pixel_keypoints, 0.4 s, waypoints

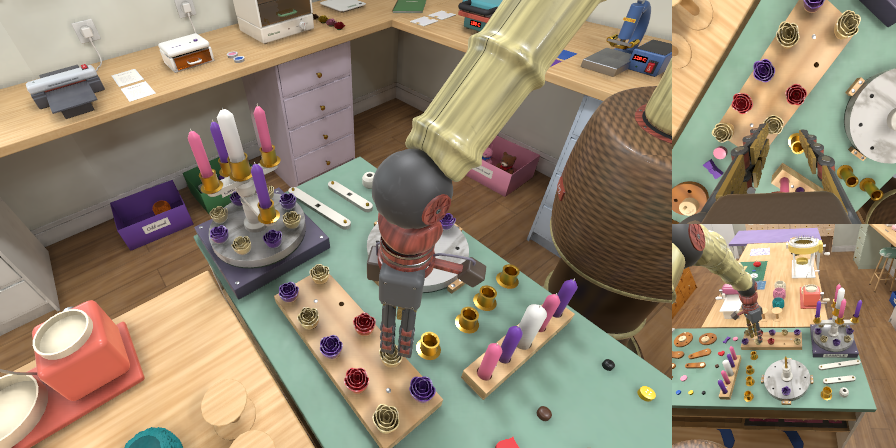R 99 160 598, 7 71 70, 28 -69 67, 49. Camera 639, -7 -71 -70

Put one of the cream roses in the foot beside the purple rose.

R557621533550715527557657526
